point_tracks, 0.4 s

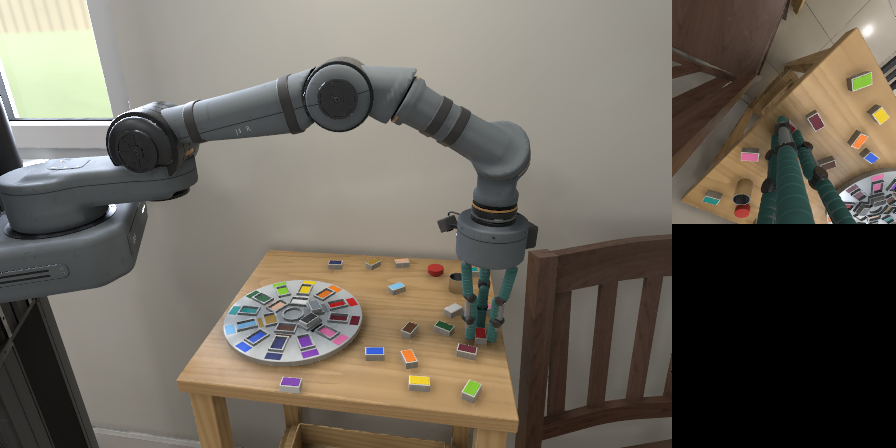R 239 172 772, 4 91 41, -23 40 -88, 23. Base. Camera 500, -4 -91 -41
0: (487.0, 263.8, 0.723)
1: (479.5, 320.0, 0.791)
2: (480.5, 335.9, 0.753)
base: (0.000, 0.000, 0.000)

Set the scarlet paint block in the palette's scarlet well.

0: (486.6, 259.8, 0.720)
1: (479.2, 317.2, 0.787)
2: (480.1, 331.6, 0.752)
